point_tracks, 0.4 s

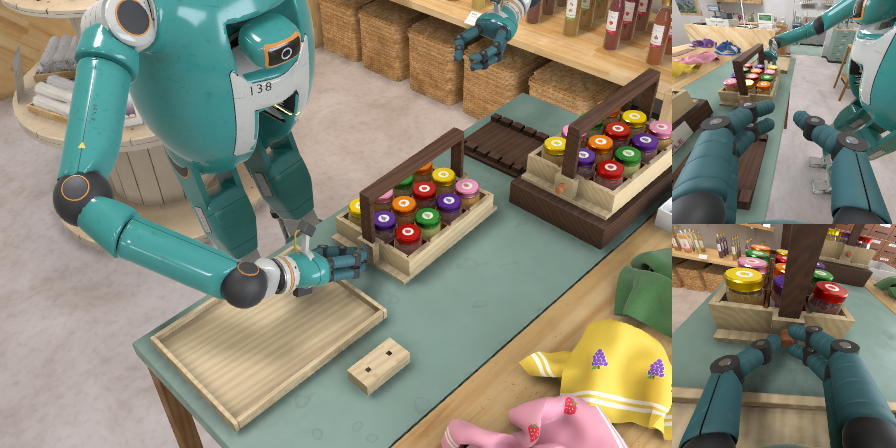R 34 53 1286, 75 -18 64, 66 26 -70, 5, tips 0 -11 145, 12 12 146, -12 10 147. L 272 -343 1522, -62 70 -36, -75 -38 54, 20, tips 0 19 145, 12 -18 147, -12 -18 147. Base. Camera 1711, -8 -76 -65
0: (300.8, 268.1, 1.210)
1: (349.5, 251.1, 1.295)
2: (359.3, 255.2, 1.277)
3: (0.000, -0.011, 0.145)
4: (0.012, 0.012, 0.146)
5: (-0.012, 0.010, 0.147)
10: (497.8, 22.2, 1.565)
11: (458.6, 54.5, 1.533)
12: (475.0, 59.5, 1.511)
13: (0.000, 0.019, 0.145)
14: (0.012, -0.018, 0.147)
15: (-0.012, -0.018, 0.147)
base: (0.000, 0.000, 0.000)

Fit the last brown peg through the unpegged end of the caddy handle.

0: (301.0, 268.0, 1.210)
1: (349.9, 251.2, 1.295)
2: (359.2, 255.2, 1.278)
3: (0.000, -0.012, 0.145)
4: (0.012, 0.013, 0.146)
5: (-0.012, 0.011, 0.147)
10: (497.9, 22.2, 1.565)
11: (458.6, 54.5, 1.533)
12: (475.1, 59.5, 1.511)
